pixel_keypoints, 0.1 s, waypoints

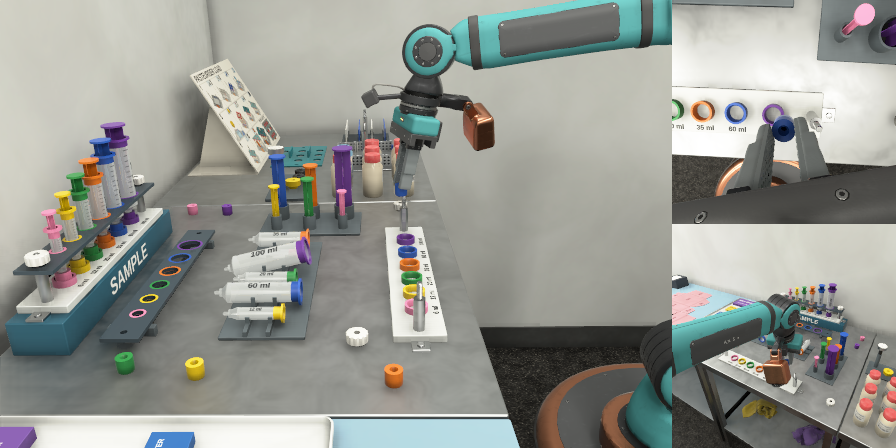R 119 -78 1039, -16 93 33, -21 -36 91, 21. Camera 430, -4 -93 -36

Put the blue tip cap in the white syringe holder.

R586378448574483457570477440
